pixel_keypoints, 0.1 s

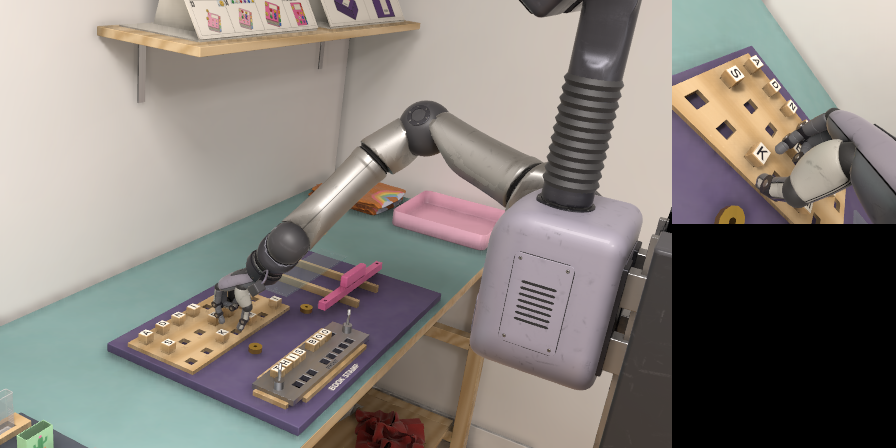R -187 173 1335, -10 93 36, -87 -26 42, 15, tips 13 20 104, 13 59 105, 5 36 62, -8 34 55. Base. Camera 726, 11 -93 -36

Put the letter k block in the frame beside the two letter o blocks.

R390559500396655499378644501t500501500i499500500m500500500r500500500 B500500500
